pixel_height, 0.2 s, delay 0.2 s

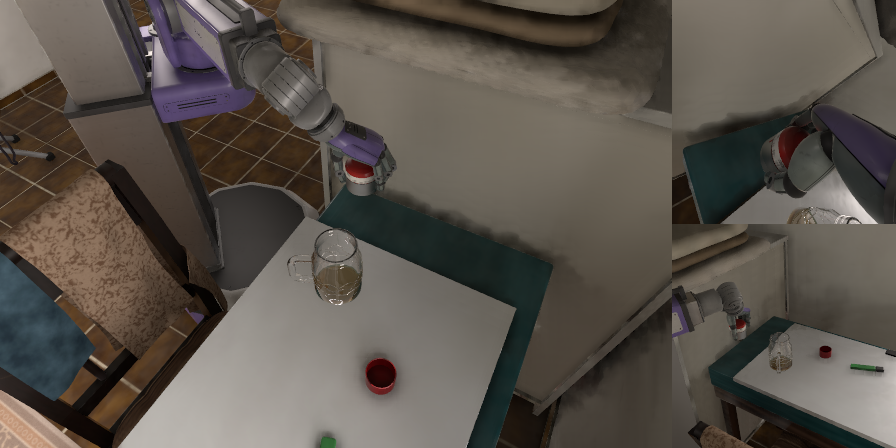R 30 562 579, -1 100 0, 100 1 3, 54, tips 15 13 123, 21 82 123, 4 83 123, -12 76 120, -28 78 107. Camera 704, -3 77 64, 100 3 0

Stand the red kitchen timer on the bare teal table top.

R368199055500485499485t500531491i500486499m501485498r500498500
